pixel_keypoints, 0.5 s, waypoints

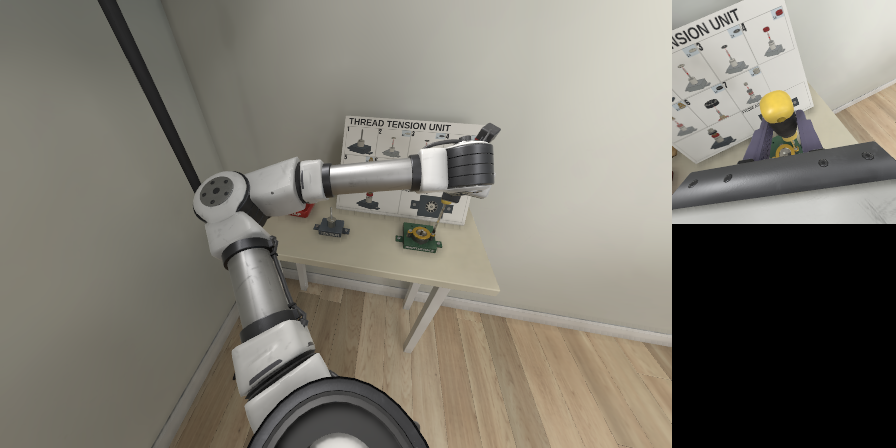R 275 -94 534, 39 -6 92, 88 32 -35, 33. Base. Head 1 42. Camera 496, 0 -74 -67

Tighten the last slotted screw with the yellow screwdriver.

R612426517611437493619442511 B500500500 E499500
